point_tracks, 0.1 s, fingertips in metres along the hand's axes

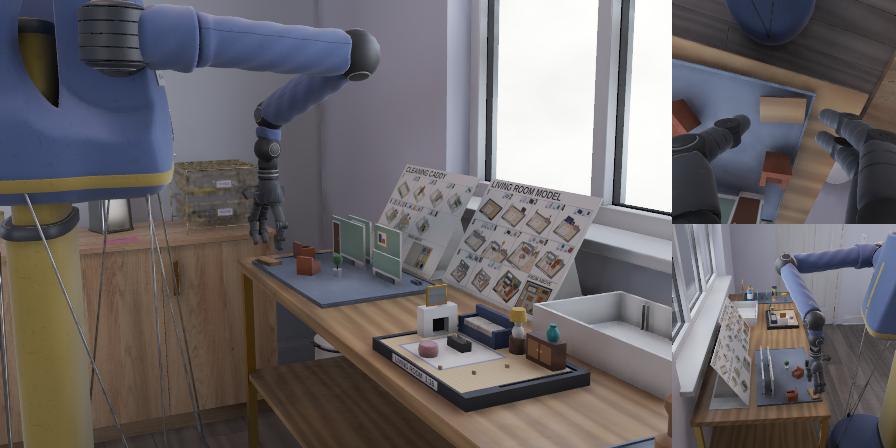R -192 46 2197, 1 98 18, -56 -15 81, 83, tips 0 -53 177, 15 52 178, -15 52 178. Base. Camera 508, -2 -98 -18
0: (267.7, 198.0, 2.175)
1: (277.6, 241.9, 2.155)
2: (260.0, 236.1, 2.239)
3 thumb: (0.000, -0.053, 0.177)
4 index: (0.015, 0.052, 0.178)
5 middle: (-0.015, 0.052, 0.178)
base: (0.000, 0.000, 0.000)

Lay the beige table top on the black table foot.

0: (267.6, 199.6, 2.175)
1: (277.7, 243.5, 2.155)
2: (260.0, 237.7, 2.239)
3 thumb: (0.000, -0.054, 0.177)
4 index: (0.015, 0.053, 0.178)
5 middle: (-0.015, 0.053, 0.178)
